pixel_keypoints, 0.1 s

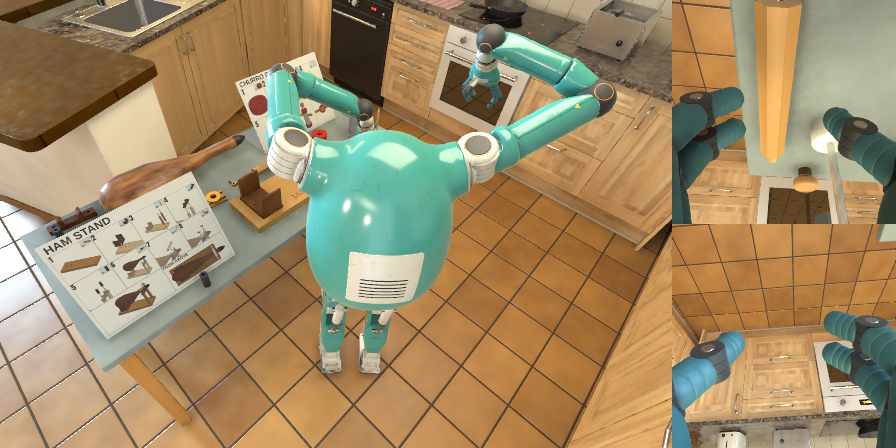R 460 -395 1191, 23 38 89, -71 -57 43, 52, tips 0 -35 145, 12 34 146, -12 34 146. L 136 -283 1481, 18 45 87, -74 -52 42, 52, tips 0 35 145, 12 -34 146, -12 -34 146. Base. Camera 1788, 5 -66 -75

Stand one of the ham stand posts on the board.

R647272500653322498632306502t500500500i500500500m500500500 L530362501525385502541399499t500500500i500500500m500500500 B500500500
